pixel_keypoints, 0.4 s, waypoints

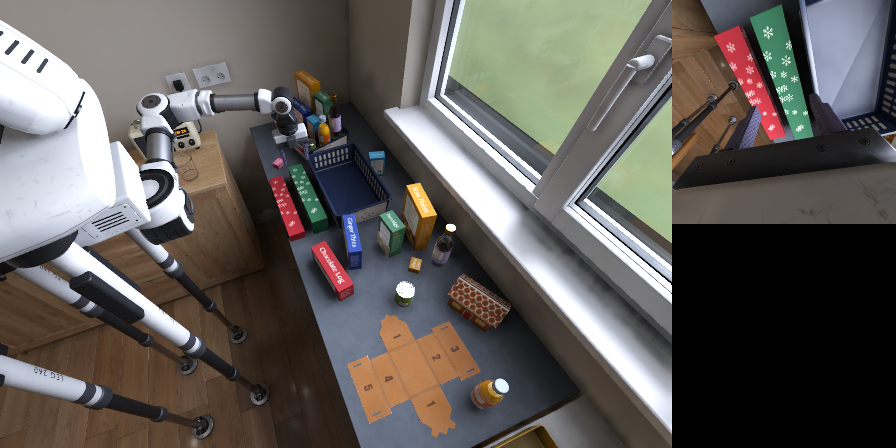R -147 -238 1118, 9 62 78, 96 -27 11, 69. Base. Camera 921, -6 -62 -78

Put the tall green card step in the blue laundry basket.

R459378554453421547475411552
